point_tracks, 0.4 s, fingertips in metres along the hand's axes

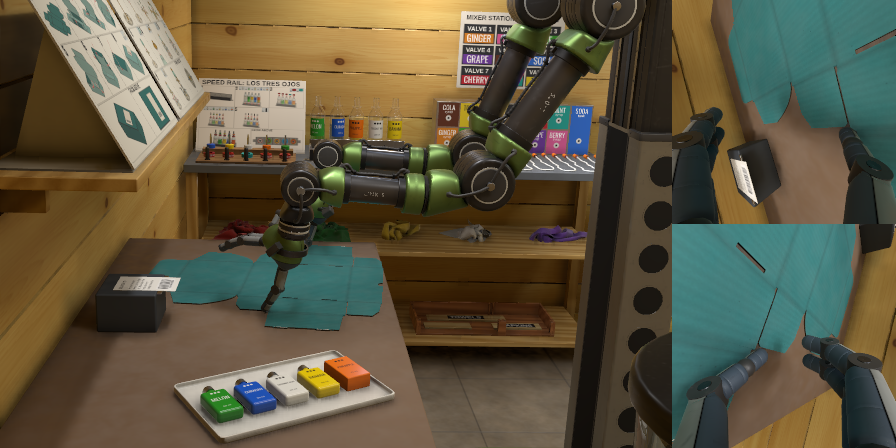R -127 42 2054, -65 73 -21, -54 -64 -55, 37, tips 0 -27 145, 12 28 147, -12 28 147. L -173 102 1695, -65 53 55, 55 83 -15, 126, tips 0 72 147, 12 -74 147, -12 -74 147. Base. Camera 1422, 3 -96 -27
0: (314.9, 204.1, 2.078)
1: (288.9, 247.8, 2.069)
2: (275.1, 232.8, 2.038)
3 thumb: (0.000, -0.027, 0.145)
4 index: (0.012, 0.028, 0.147)
5 middle: (-0.012, 0.028, 0.147)
10: (285.0, 243.4, 1.629)
11: (267.1, 305.6, 1.684)
12: (228.0, 244.0, 1.705)
13 thumb: (0.000, 0.072, 0.147)
14 index: (0.012, -0.074, 0.147)
15 middle: (-0.012, -0.074, 0.147)
base: (0.000, 0.000, 0.000)

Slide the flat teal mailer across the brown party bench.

0: (339.1, 204.9, 2.084)
1: (314.3, 249.4, 2.075)
2: (299.8, 233.1, 2.040)
3 thumb: (0.000, -0.032, 0.146)
10: (327.3, 246.0, 1.634)
11: (307.8, 307.6, 1.689)
12: (267.9, 246.3, 1.708)
13 thumb: (0.000, 0.079, 0.144)
